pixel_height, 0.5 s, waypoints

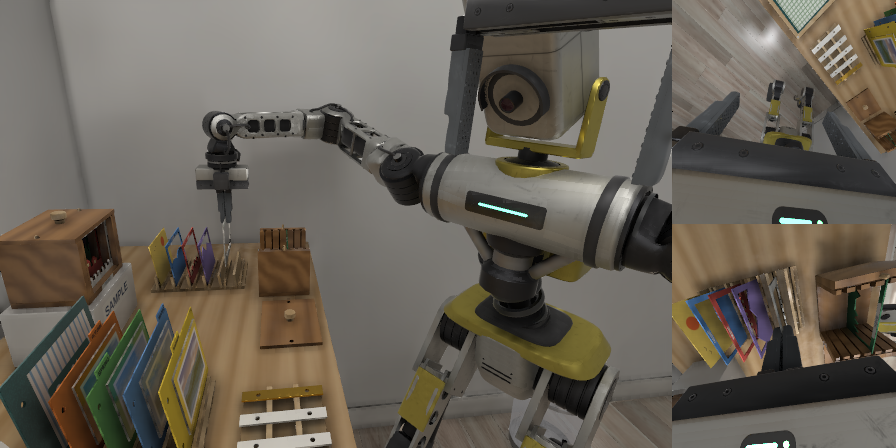R -248 293 846, 1 100 0, 99 -1 16, 1. L 137 32 257, 0 100 0, -67 0 74, 110. Base. Camera 448, 1 33 94, 100 -4 0

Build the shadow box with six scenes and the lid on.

R261189224500501501499 L538148415500500500500 B500500500
